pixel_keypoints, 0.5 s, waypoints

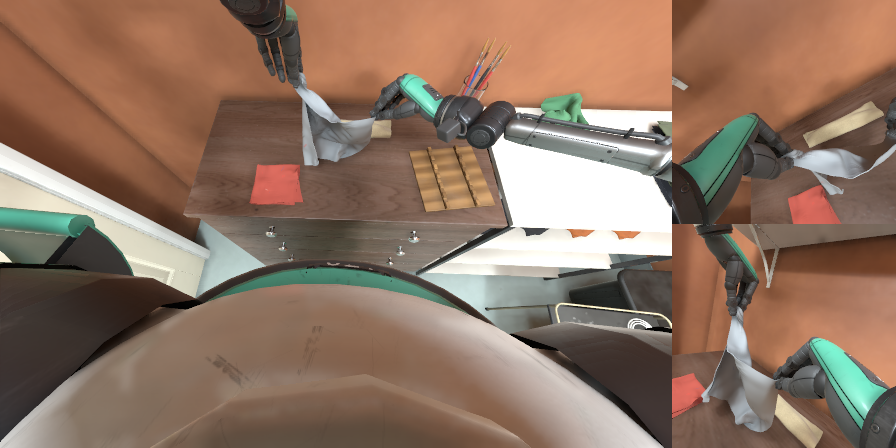R 93 -248 499, -63 4 78, -36 -90 -24, 0, tips 13 42 125, 23 50 125, 4 50 126, -12 47 122, -27 49 109. L -78 -287 434, 5 35 94, 7 93 -35, 0, tips 13 -37 125, 22 -48 125, 4 -48 126, -12 -47 122, -28 -49 109. Base. Head 6 66. Camera 720, 0 -38 -92

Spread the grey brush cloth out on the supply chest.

R588276482544339495539326498t502516495i498491497m501495498r500500500l500500500 L442159499459285499459275499t503485495i499507498m500504498r500500500l500500500 B500500500
